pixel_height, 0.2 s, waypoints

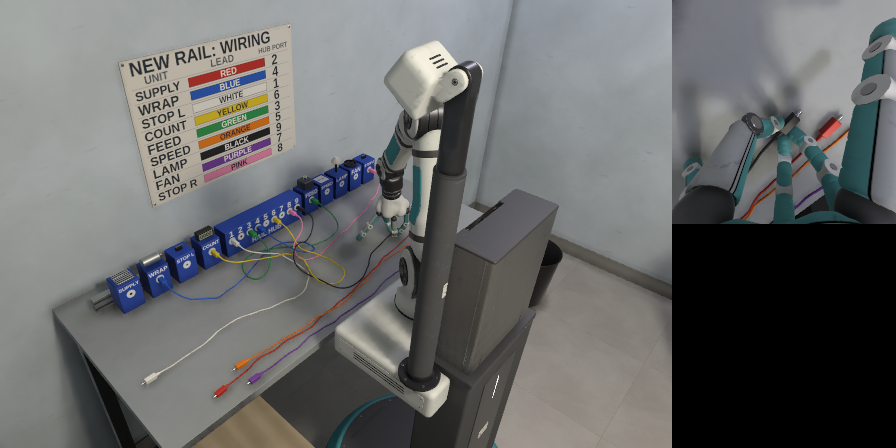R 193 954 1340, 11 99 11, 60 2 -80, 11, tips 0 -13 147, 113 -37 129, 8 11 148, -8 11 146, -113 -37 129. Base. Camera 969, 0 57 82, 100 -1 0

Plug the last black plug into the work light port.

R392229016500500500496t500503498i500500501m498497498r500499500l499500500 B500500500
